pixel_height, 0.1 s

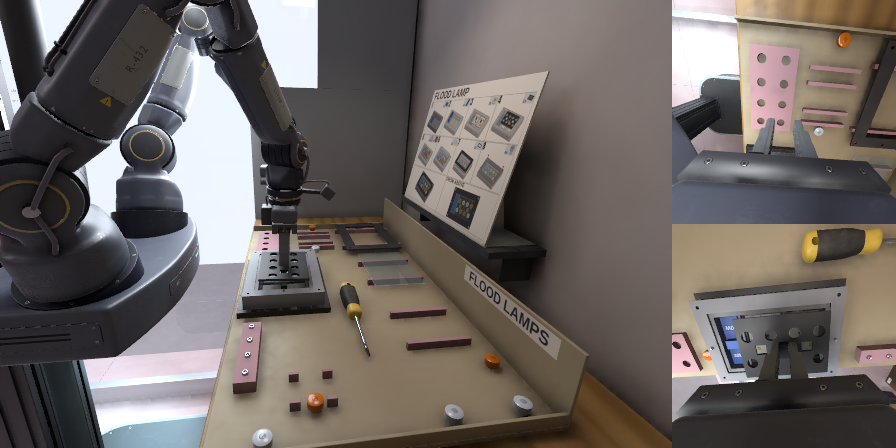R -103 282 655, -4 100 2, 15 2 -99, 13. L -145 246 913, 0 100 0, 99 0 15, 26. Base. Camera 365, 1 30 95, 100 -2 0

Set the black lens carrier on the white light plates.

R282261072500500500496 L281208119500500500500
